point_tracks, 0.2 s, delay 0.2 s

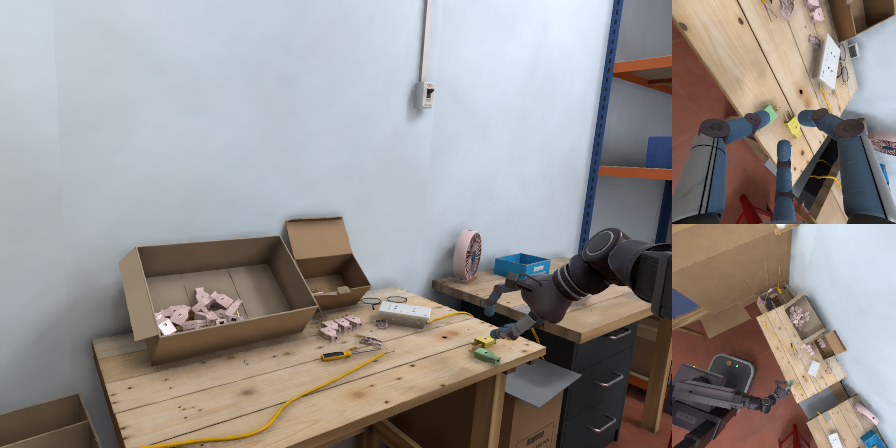R 317 192 843, -50 57 65, 45 -47 76, 38, tips 0 -27 146, 23 13 146, -23 13 146. Camera 392, 5 -99 -16
0: (549.5, 293.4, 0.765)
1: (496.2, 332.4, 0.821)
2: (501.2, 313.2, 0.865)
3: (0.000, -0.027, 0.146)
4: (0.023, 0.013, 0.146)
5: (-0.023, 0.013, 0.146)

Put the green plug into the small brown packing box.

0: (547.5, 313.8, 0.770)
1: (494.0, 350.2, 0.827)
2: (499.3, 330.2, 0.871)
4: (0.023, 0.014, 0.147)
5: (-0.023, 0.014, 0.147)
